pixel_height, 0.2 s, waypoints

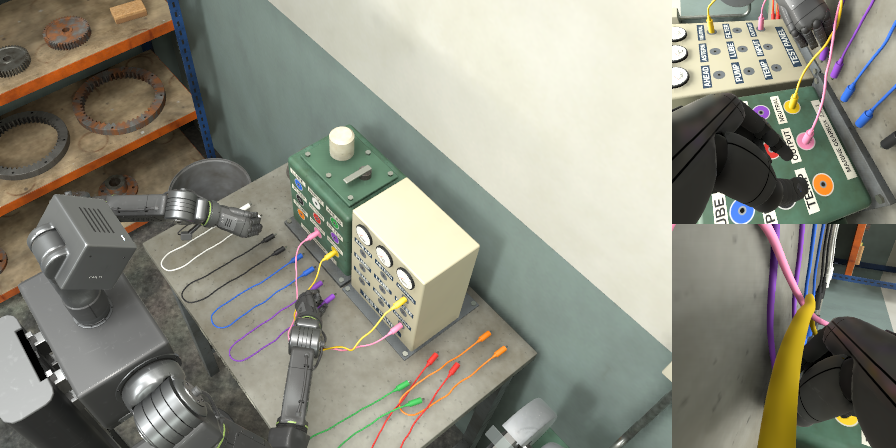R -52 1460 804, 59 60 54, -67 0 74, 0, tips 12 31 104, 13 47 106, 6 37 60, -8 34 54, -18 33 48. L -218 1308 946, 43 67 61, -81 0 58, 9, tips 12 -24 104, 13 -55 105, 5 -37 63, -8 -34 56, -18 -32 50. Base. Camera 1464, -1 81 59, 100 1 0

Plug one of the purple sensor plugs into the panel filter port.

R320303011t501510498i502490497m500500498r500500499l501500498 L253223157500500500499t500500501i500500500m500500500r500499499l500499500 B500500500
